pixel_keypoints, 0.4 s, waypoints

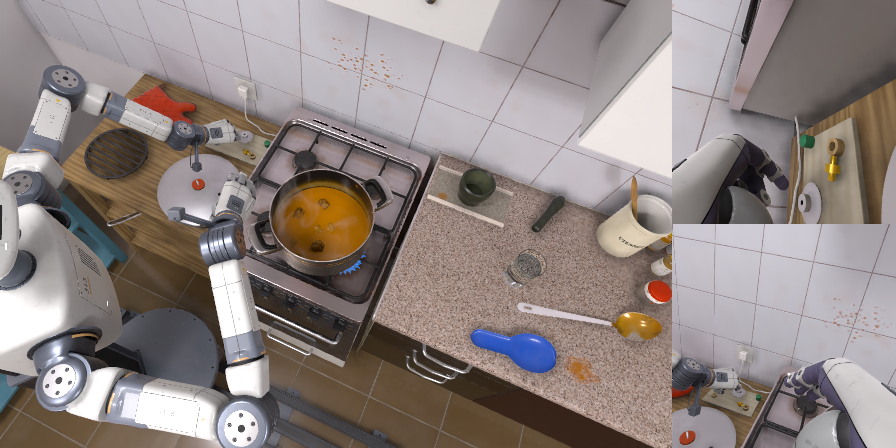R -266 -58 1015, -40 0 91, 40 -90 18, 96, tips 15 -12 123, 21 106 124, 4 106 125, -13 107 122, -28 104 102. L -372 -298 1520, 1 -10 99, -98 20 3, 24, tips 15 -20 124, 15 -74 125, 6 -43 74, -10 -40 66, -22 -39 60. Base. Camera 1326, 5 -45 -89

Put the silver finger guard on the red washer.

R397457500t500500500r500500500 L390360519395360517409365516t500500501i499500500m500500501r499500500l500500500 B500500500
